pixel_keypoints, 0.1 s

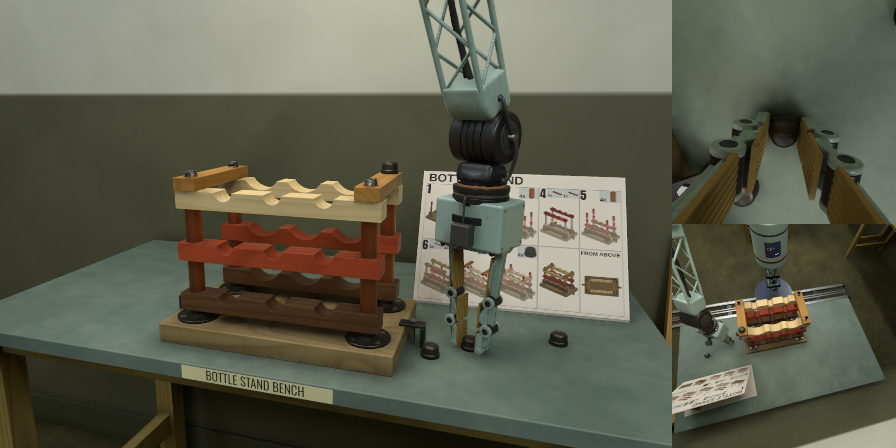R 233 192 887, -1 97 23, 71 16 -68, 31. Base. Camera 412, 0 -97 -23

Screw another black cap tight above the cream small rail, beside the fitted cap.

R637562499623654495644665503 B500500500
